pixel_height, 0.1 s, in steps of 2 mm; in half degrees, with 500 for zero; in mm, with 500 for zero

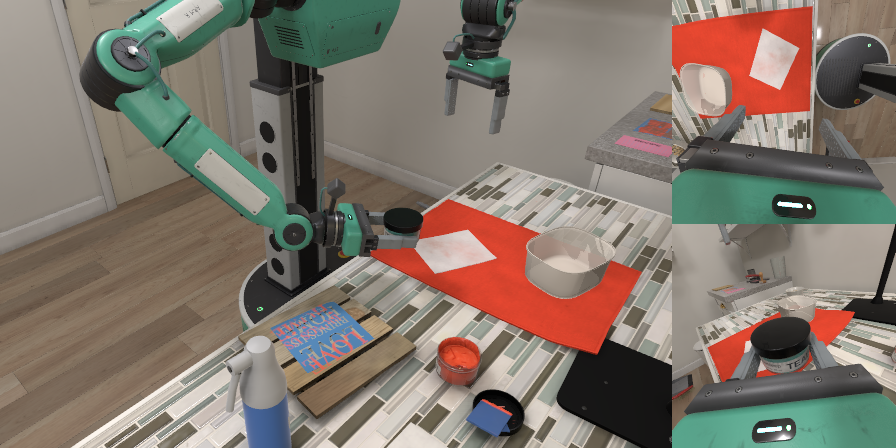R 124 522 810, 98 14 14, 14 -1 -99, 65. L 264 367 977, 0 100 -1, -54 0 84, 110. Camera 1416, 0 53 85, 100 0 0

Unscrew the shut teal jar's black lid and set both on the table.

R420215447500485500490 L464126514500529500500
